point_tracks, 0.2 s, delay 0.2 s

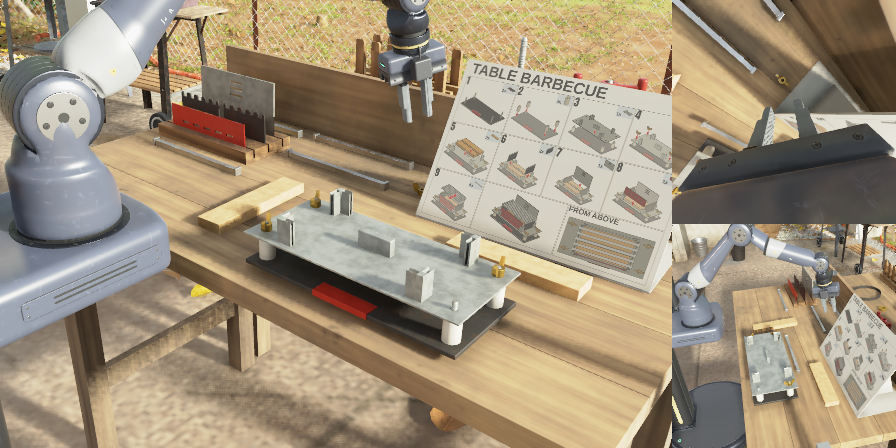R 149 -205 1318, 15 83 54, 92 -31 23, 30. Base. Camera 582, 2 -89 -45
0: (410.0, 48.2, 1.253)
1: (403.9, 114.9, 1.312)
2: (428.3, 107.3, 1.323)
base: (0.000, 0.000, 0.000)

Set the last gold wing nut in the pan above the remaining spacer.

0: (414.6, 74.4, 1.287)
1: (410.7, 139.1, 1.343)
2: (431.0, 129.1, 1.363)
